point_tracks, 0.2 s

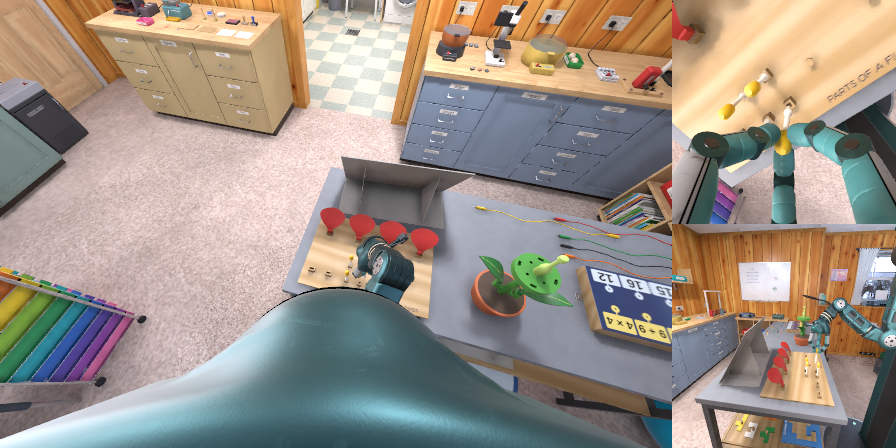R 91 134 718, -7 45 89, 7 89 -44, 8, tips 0 -12 152, 10 6 152, -11 7 152. Base. Camera 819, 0 -53 -85
0: (374.8, 254.9, 0.611)
1: (365.4, 263.7, 0.724)
2: (366.6, 273.2, 0.711)
3: (0.000, -0.012, 0.152)
4: (0.010, 0.006, 0.152)
5: (-0.011, 0.007, 0.152)
base: (0.000, 0.000, 0.000)

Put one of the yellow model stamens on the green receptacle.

0: (387.3, 249.6, 0.595)
1: (376.6, 260.2, 0.707)
2: (377.6, 267.0, 0.699)
3: (0.000, 0.000, 0.146)
4: (-0.006, -0.004, 0.142)
5: (0.004, -0.002, 0.143)
